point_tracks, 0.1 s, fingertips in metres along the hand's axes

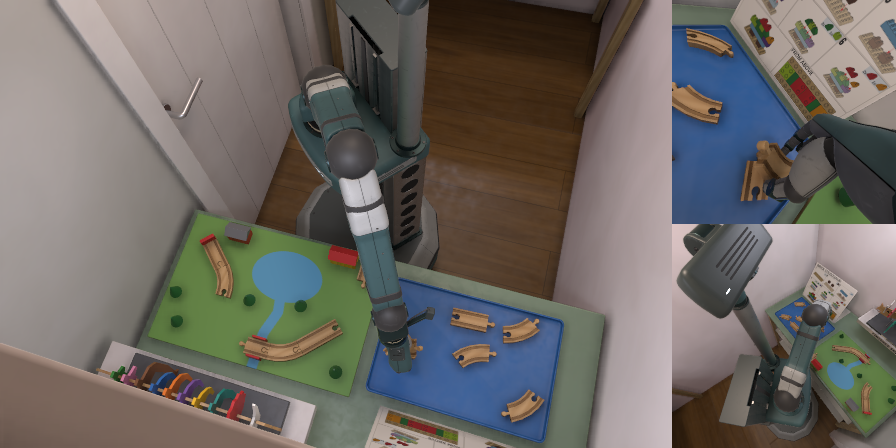R 166 307 1436, 17 2 99, 4 100 -3, 25, tips 15 19 124, 15 73 126, 6 45 62. Base. Camera 2308, -9 -39 -92
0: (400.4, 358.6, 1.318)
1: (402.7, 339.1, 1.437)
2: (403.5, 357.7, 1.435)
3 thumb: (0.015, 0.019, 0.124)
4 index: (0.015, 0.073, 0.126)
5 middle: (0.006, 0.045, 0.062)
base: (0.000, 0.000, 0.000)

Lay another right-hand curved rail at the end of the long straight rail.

0: (377.4, 358.3, 1.334)
1: (393.9, 337.0, 1.441)
2: (390.0, 347.7, 1.448)
3 thumb: (0.016, 0.031, 0.122)
4 index: (0.017, 0.059, 0.122)
5 middle: (0.006, 0.045, 0.063)
